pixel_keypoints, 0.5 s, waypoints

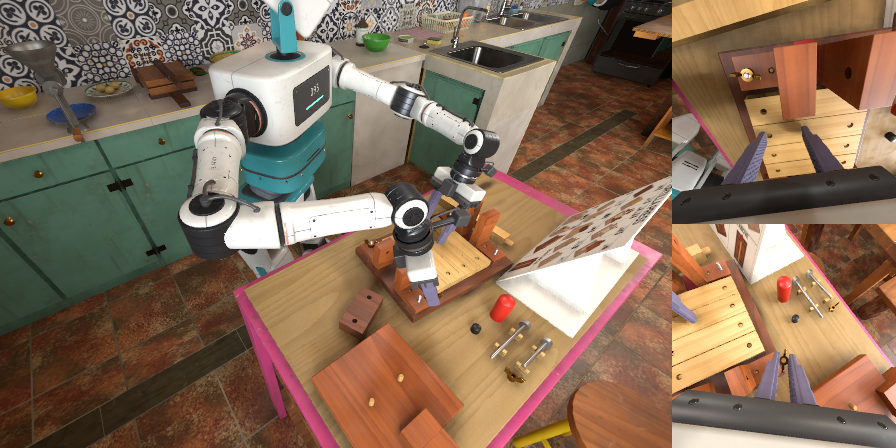R 204 152 679, 36 70 61, -7 68 -73, 16. L 265 20 878, -28 80 53, 50 59 -63, 64. Base. Camera 678, 1 -73 -68

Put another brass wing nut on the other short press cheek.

R573549535584591530586602548 L615455501605523501584496501 B500500500
